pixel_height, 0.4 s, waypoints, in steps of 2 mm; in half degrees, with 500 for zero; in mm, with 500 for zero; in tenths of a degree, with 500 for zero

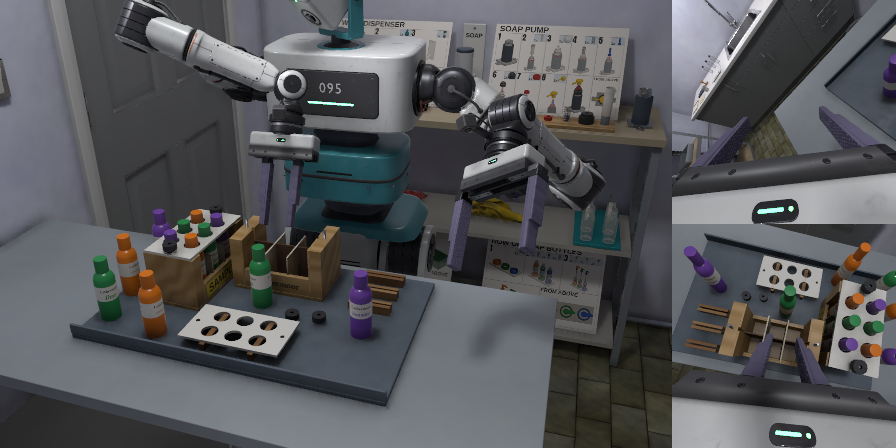R -127 564 1149, -12 89 -45, -96 0 27, 42. L 216 487 862, -26 57 -78, -61 53 59, 128. Base. Camera 1541, -1 45 89, 100 2 0

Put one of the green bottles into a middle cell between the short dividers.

R257225507500456500500 L488253527 B500500500
